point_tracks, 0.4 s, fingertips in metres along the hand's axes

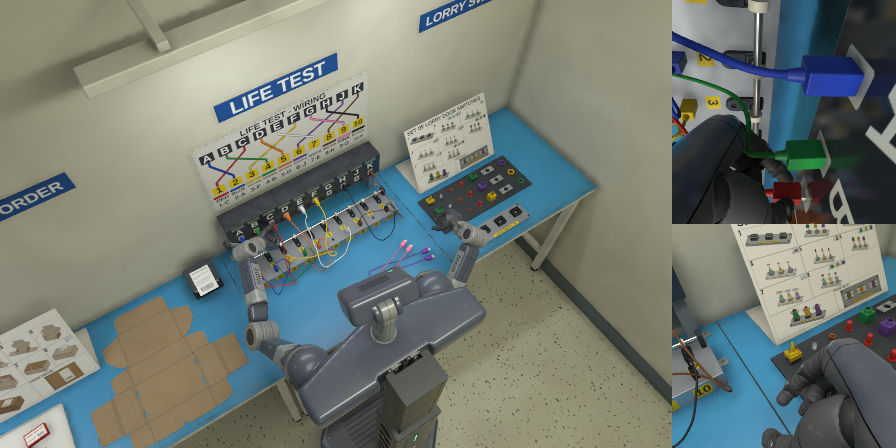R 383 -1 1981, -57 26 78, 32 -80 50, 12, tips 15 28 124, 15 66 125, 7 43 74, -10 40 66, -21 39 60. L -251 11 2011, 30 -76 58, -16 -64 -75, 1, tips 8 -38 122, 15 -62 126, 6 -45 62, -10 -43 56, -22 -42 51. Base. Camera 1855, -5 -54 -84
0: (458.4, 214.2, 1.888)
1: (433.7, 225.9, 1.973)
2: (435.5, 219.3, 1.989)
3 thumb: (0.015, 0.028, 0.124)
4 index: (0.015, 0.066, 0.125)
5 middle: (0.007, 0.043, 0.074)
6 ring: (-0.010, 0.040, 0.066)
7 little: (-0.021, 0.039, 0.060)
10: (258.9, 250.1, 1.942)
11: (269.9, 224.1, 2.003)
12: (271.3, 227.5, 2.019)
13 thumb: (0.008, -0.038, 0.122)
14 index: (0.015, -0.062, 0.126)
15 middle: (0.006, -0.045, 0.062)
16 ring: (-0.010, -0.043, 0.056)
17 little: (-0.022, -0.042, 0.051)
base: (0.000, 0.000, 0.000)

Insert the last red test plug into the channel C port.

0: (458.4, 214.2, 1.888)
1: (433.8, 225.9, 1.973)
2: (435.5, 219.4, 1.989)
3 thumb: (0.014, 0.029, 0.124)
5 middle: (0.006, 0.043, 0.074)
10: (259.2, 250.3, 1.944)
11: (270.2, 224.2, 2.004)
12: (271.5, 227.3, 2.020)
13 thumb: (0.016, -0.051, 0.118)
14 index: (0.019, -0.043, 0.119)
15 middle: (0.006, -0.045, 0.063)
16 ring: (-0.010, -0.043, 0.057)
17 little: (-0.021, -0.041, 0.051)
